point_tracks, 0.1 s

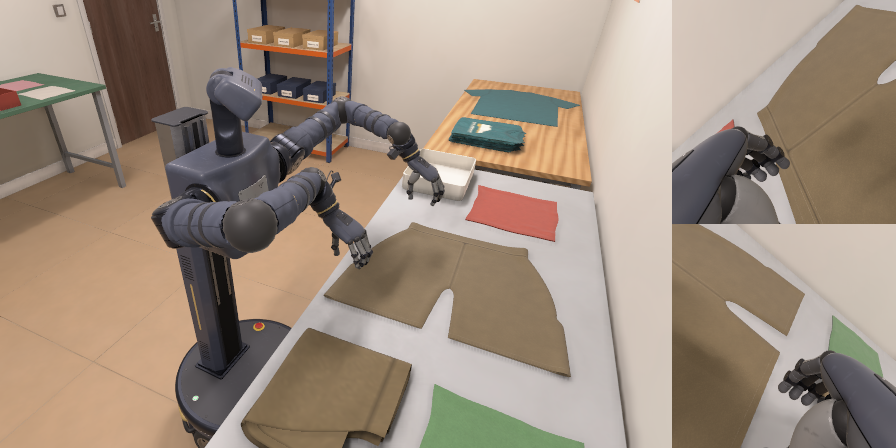R 36 82 1102, -2 84 54, 90 25 -36, 59, tips 15 10 124, 21 83 126, 4 84 125, -12 84 122, -28 87 110. L 279 -82 1364, -2 84 54, -90 -25 36, 59, tips 15 -9 124, 21 -83 126, 4 -84 125, -12 -84 122, -27 -86 110. Base. Camera 819, 2 -84 -54
0: (350.8, 215.3, 1.037)
1: (335.4, 250.3, 1.116)
2: (362.8, 258.8, 1.088)
3: (0.015, 0.010, 0.124)
4: (0.021, 0.083, 0.126)
5: (0.004, 0.084, 0.125)
6: (-0.012, 0.084, 0.122)
7: (-0.028, 0.087, 0.110)
10: (426.3, 163.5, 1.299)
11: (409.6, 194.8, 1.379)
12: (433.3, 200.4, 1.350)
13: (0.015, -0.009, 0.124)
14: (0.021, -0.083, 0.126)
15: (0.004, -0.084, 0.125)
16: (-0.012, -0.084, 0.122)
17: (-0.027, -0.086, 0.110)
base: (0.000, 0.000, 0.000)

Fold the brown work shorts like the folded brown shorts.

0: (349.2, 220.1, 1.051)
1: (335.5, 254.7, 1.128)
2: (359.5, 262.3, 1.103)
3: (0.015, 0.014, 0.124)
4: (0.021, 0.082, 0.126)
5: (0.004, 0.083, 0.125)
6: (-0.012, 0.078, 0.122)
7: (-0.028, 0.081, 0.110)
10: (425.6, 167.9, 1.313)
11: (410.3, 198.9, 1.391)
12: (431.3, 204.0, 1.365)
13: (0.015, -0.012, 0.124)
14: (0.021, -0.082, 0.126)
15: (0.004, -0.083, 0.125)
16: (-0.012, -0.079, 0.122)
17: (-0.027, -0.080, 0.109)
